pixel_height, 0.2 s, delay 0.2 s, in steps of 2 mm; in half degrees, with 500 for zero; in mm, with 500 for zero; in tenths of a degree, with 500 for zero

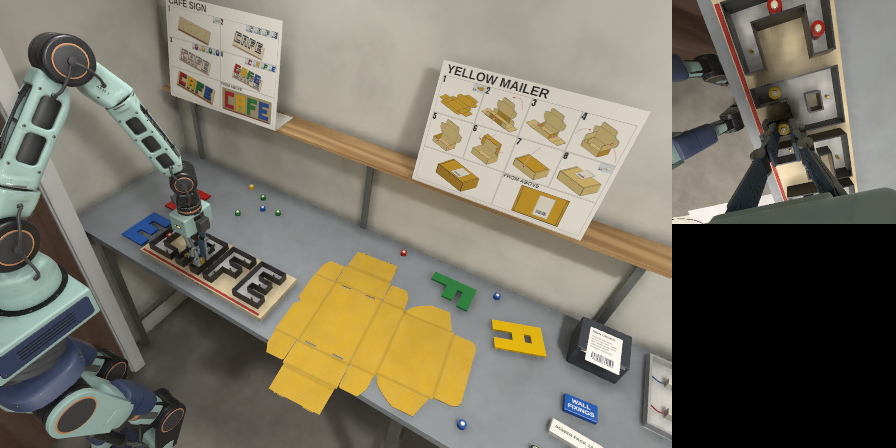R -350 917 873, 0 100 -1, 52 1 86, 18. Base. Camera 1760, 3 66 75, 100 -5 0

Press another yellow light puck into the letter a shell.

R200260413501500500491 B500500500
